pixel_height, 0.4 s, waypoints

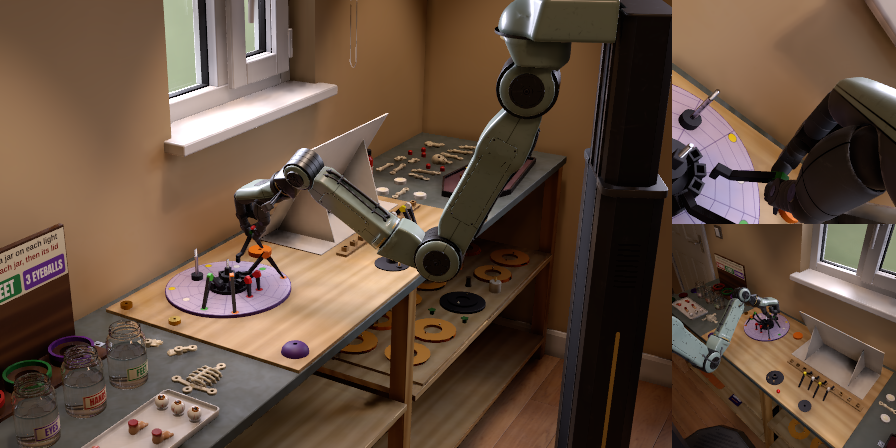R -189 849 2065, -8 96 27, -76 -23 60, 0, tips 20 45 148, 22 67 150, 8 54 75, -13 52 67. Base. Camera 979, 0 37 93, 100 -1 0

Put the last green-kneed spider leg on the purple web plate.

R253238112498499499501t501508498i501490497m500500500r500500500 B500500499
